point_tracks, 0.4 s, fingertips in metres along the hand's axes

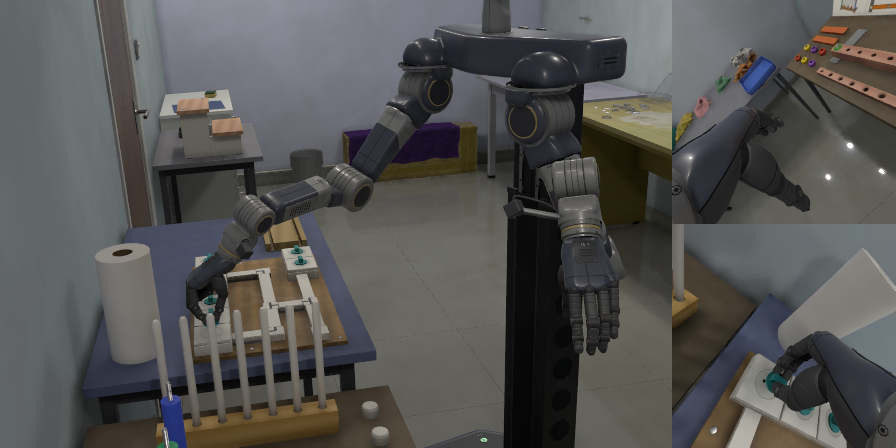R -267 194 1603, 6 94 33, -99 10 -14, 6, tips 15 35 124, 24 56 125, 7 56 125, -10 43 56, -22 42 51. L 371 161 1179, 6 94 32, 9 -33 94, 96, tips 15 12 123, 21 -106 124, 4 -106 125, -13 -107 122, -28 -104 102. Base. Camera 772, -6 -94 -33
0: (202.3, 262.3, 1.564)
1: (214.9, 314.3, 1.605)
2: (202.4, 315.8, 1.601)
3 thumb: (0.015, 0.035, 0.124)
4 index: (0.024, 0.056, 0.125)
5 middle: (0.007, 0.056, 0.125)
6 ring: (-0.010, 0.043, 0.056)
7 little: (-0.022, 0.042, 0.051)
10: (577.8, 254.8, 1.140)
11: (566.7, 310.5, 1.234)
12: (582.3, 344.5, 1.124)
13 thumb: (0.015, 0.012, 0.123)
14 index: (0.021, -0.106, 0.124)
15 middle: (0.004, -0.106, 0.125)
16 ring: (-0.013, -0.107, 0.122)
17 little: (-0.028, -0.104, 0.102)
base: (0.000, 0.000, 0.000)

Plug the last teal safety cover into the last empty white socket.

0: (202.4, 264.7, 1.564)
1: (213.4, 316.8, 1.605)
2: (203.7, 318.2, 1.601)
3 thumb: (0.017, 0.050, 0.119)
4 index: (0.022, 0.049, 0.122)
5 middle: (0.006, 0.048, 0.121)
6 ring: (-0.010, 0.042, 0.056)
7 little: (-0.021, 0.041, 0.051)
10: (577.8, 254.9, 1.140)
11: (566.7, 310.6, 1.233)
12: (582.3, 344.7, 1.124)
